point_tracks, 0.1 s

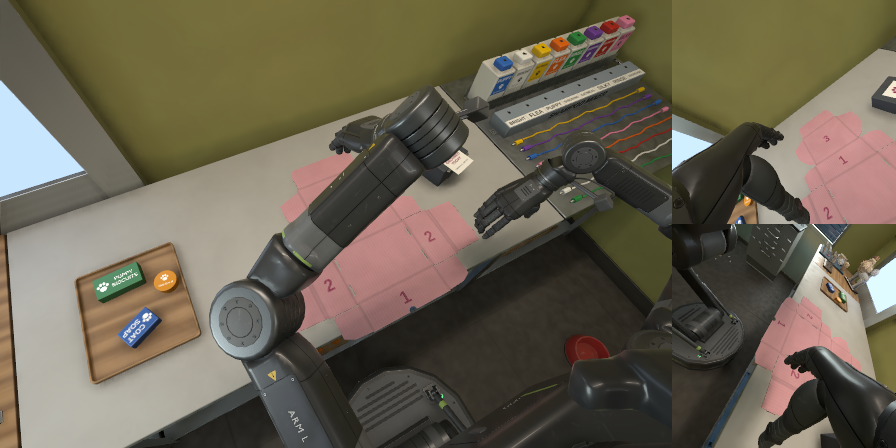R 407 0 835, 10 45 89, -92 38 -9, 96, tips 15 -12 123, 21 106 124, 4 106 125, -13 107 122, -28 104 102. L 58 -96 608, -4 50 87, 46 78 -43, 96, tips 15 12 123, 21 -106 124, 4 -106 125, -13 -107 122, -28 -104 102. Base. Camera 859, 4 -49 -87
0: (524.6, 197.0, 0.729)
1: (526.5, 213.7, 0.841)
2: (484.0, 232.3, 0.830)
3: (0.015, -0.012, 0.123)
4: (0.021, 0.106, 0.124)
5: (0.004, 0.106, 0.125)
6: (-0.013, 0.107, 0.122)
7: (-0.028, 0.104, 0.102)
10: (378.5, 114.5, 0.504)
11: (385.7, 192.3, 0.583)
12: (352.4, 144.6, 0.632)
13: (0.015, 0.012, 0.123)
14: (0.021, -0.106, 0.124)
15: (0.004, -0.106, 0.125)
16: (-0.013, -0.107, 0.122)
17: (-0.028, -0.104, 0.102)
base: (0.000, 0.000, 0.000)

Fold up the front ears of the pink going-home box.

0: (523.5, 198.0, 0.734)
1: (524.2, 213.6, 0.848)
2: (483.3, 233.5, 0.834)
10: (378.7, 114.4, 0.503)
11: (385.9, 192.2, 0.582)
12: (352.6, 144.4, 0.632)
